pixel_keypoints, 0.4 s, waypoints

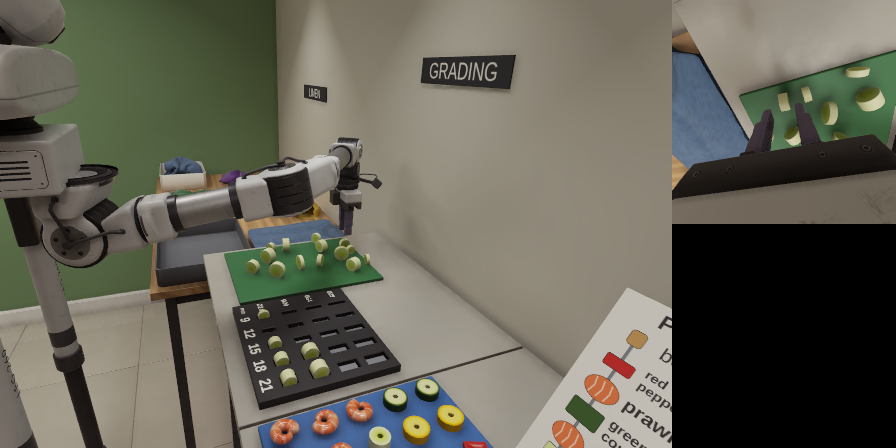R 27 12 1141, -3 93 36, 33 35 -88, 31. Base. Camera 492, 3 -93 -36

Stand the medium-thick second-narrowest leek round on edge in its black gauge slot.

R509462510504515509510525510 B500500500
